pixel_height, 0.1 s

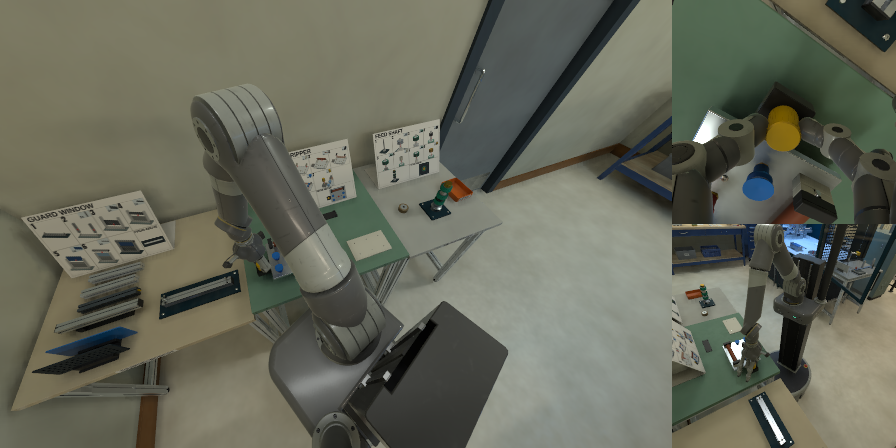R -304 805 409, 0 100 0, -78 0 62, 23, tips 0 -25 175, 30 99 175, 0 21 177, -30 95 177. Base. Head -45 53. Camera 885, 0 80 60, 100 0 0

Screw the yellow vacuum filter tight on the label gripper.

R259263080500503500485t500521492i500500500m500467485r500500500
